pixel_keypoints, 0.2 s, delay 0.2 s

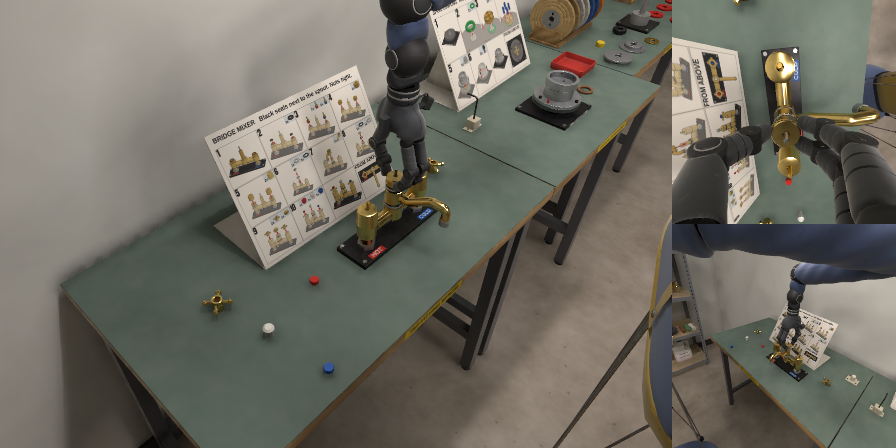R 123 -104 1108, 0 73 68, 61 55 -58, 30, tips 0 -26 176, 15 26 178, -15 26 178. Camera 844, 0 -73 -69

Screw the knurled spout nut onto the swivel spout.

R562351501559417499557432503t500509497i500492498m500492498
